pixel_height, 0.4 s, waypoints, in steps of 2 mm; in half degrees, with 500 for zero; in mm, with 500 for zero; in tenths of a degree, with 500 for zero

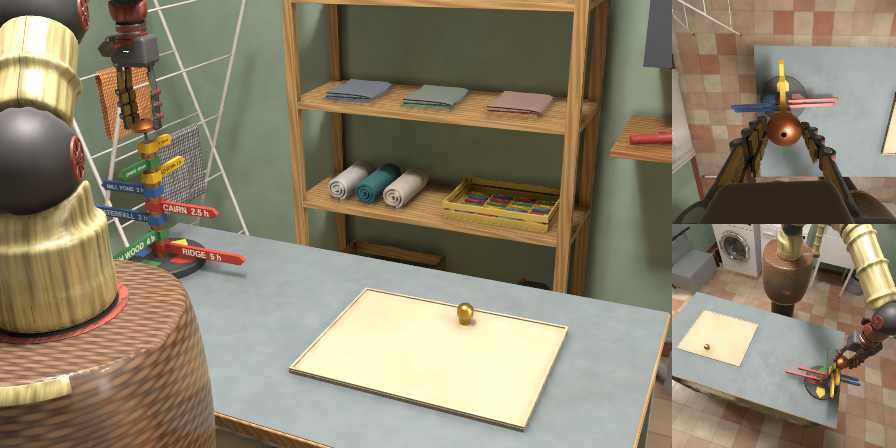R -432 453 1678, 1 100 0, 91 -1 -41, 54. Base. Camera 1619, -2 39 92, 100 4 0

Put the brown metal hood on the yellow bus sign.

R143120581500500500496 B500500500
